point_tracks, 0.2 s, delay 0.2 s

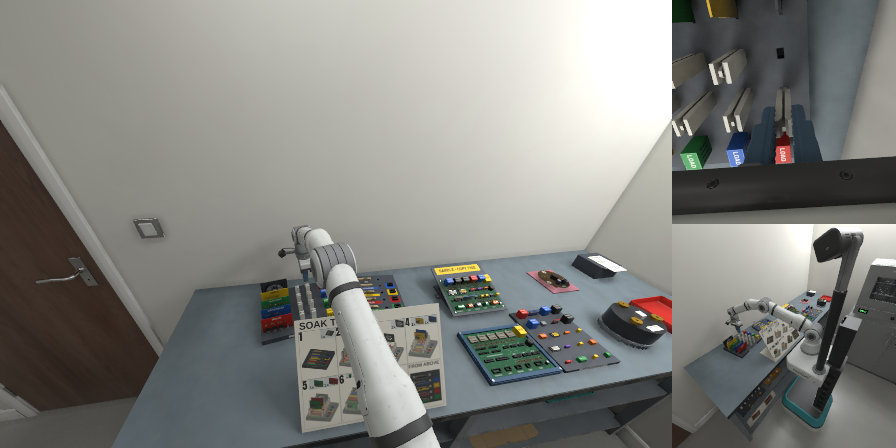R -135 236 992, -1 87 50, -28 -48 83, 13. Base. Camera 791, 0 -87 -49
0: (302.7, 254.6, 0.932)
1: (305.1, 278.7, 0.979)
2: (303.8, 273.7, 1.006)
base: (0.000, 0.000, 0.000)

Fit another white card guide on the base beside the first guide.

0: (313.1, 243.2, 0.907)
1: (314.6, 267.7, 0.958)
2: (313.9, 264.7, 0.975)
